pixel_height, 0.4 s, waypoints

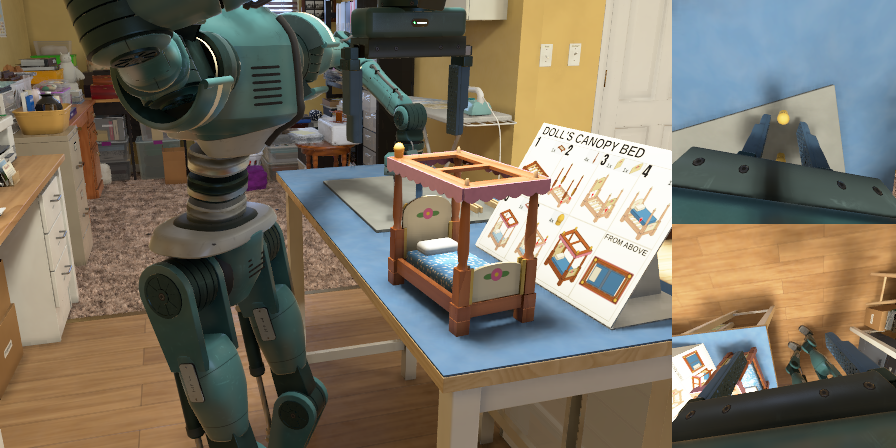R 74 101 664, 0 100 0, -93 0 -36, 110. L 169 403 1428, 0 100 0, -97 0 26, 38. Base. Camera 462, 0 30 95, 100 1 0

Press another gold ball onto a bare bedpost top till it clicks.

R406126361500500500500 L407216027500499500500 B500500500
